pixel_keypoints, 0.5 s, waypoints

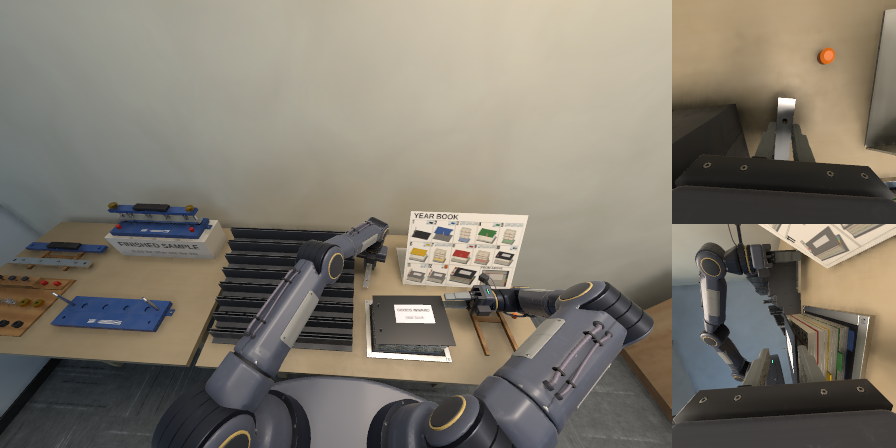R 364 251 733, -99 6 16, 16 71 69, 41. L 139 176 935, 0 71 70, 97 18 -18, 21. Base. Camera 1594, 0 -71 -70

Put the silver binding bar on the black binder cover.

R676607473633608505634619492 L541526367540558382535557378 B500500500
